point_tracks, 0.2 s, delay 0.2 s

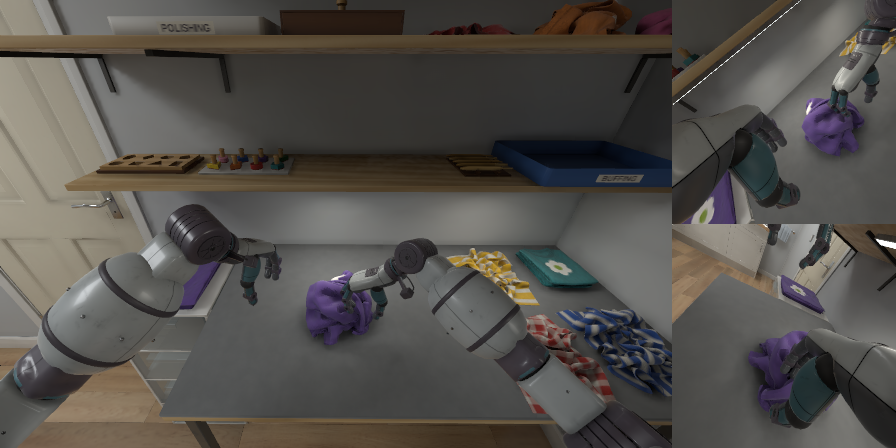R 81 255 784, 0 86 51, -93 -19 32, 56, tips 21 20 153, 30 96 155, 6 96 154. L -184 154 668, 0 86 52, -32 49 -81, 70, tips 21 -13 153, 30 -103 155, 6 -103 154. Base. Head 0 32. Camera 1520, 0 -85 -52
0: (364.7, 278.7, 0.722)
1: (374.9, 313.0, 0.772)
2: (350.2, 305.4, 0.796)
3: (0.021, 0.020, 0.153)
4: (0.030, 0.096, 0.155)
5: (0.006, 0.096, 0.154)
10: (254.8, 245.4, 0.606)
11: (252.1, 296.8, 0.632)
12: (271.4, 272.6, 0.705)
13: (0.021, -0.013, 0.153)
14: (0.030, -0.103, 0.155)
15: (0.006, -0.103, 0.154)
base: (0.000, 0.000, 0.000)
head: (0.000, 0.550)

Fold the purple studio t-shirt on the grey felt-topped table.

0: (364.2, 281.4, 0.731)
1: (374.3, 315.0, 0.781)
2: (349.9, 307.3, 0.805)
4: (0.030, 0.097, 0.155)
10: (254.8, 245.4, 0.606)
11: (252.0, 296.8, 0.632)
12: (271.5, 272.5, 0.705)
13: (0.022, -0.013, 0.153)
head: (-0.002, 0.550)
